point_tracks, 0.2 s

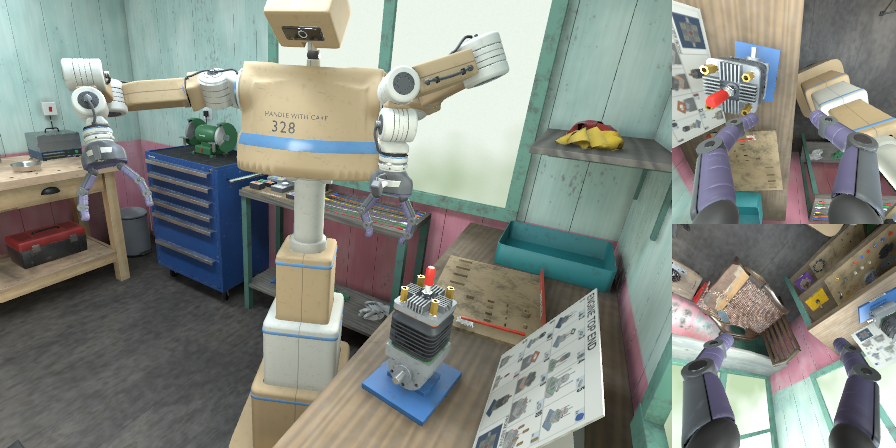R -492 -38 871, 25 97 1, 95 -25 18, 120, tips 0 -68 146, 0 68 147. L 110 23 851, -5 93 36, -89 -21 41, 61, tips 0 39 146, 0 -38 147. Base. Camera 1519, 6 -93 -36
0: (102.8, 154.5, 0.869)
1: (83.3, 213.7, 0.858)
2: (148.6, 198.9, 0.883)
3: (0.000, -0.068, 0.146)
4: (0.000, 0.068, 0.147)
10: (390.2, 180.6, 0.808)
11: (367.9, 229.6, 0.868)
12: (402.3, 237.5, 0.835)
13: (0.000, 0.039, 0.146)
14: (0.000, -0.038, 0.147)
base: (0.000, 0.000, 0.000)

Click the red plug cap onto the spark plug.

done
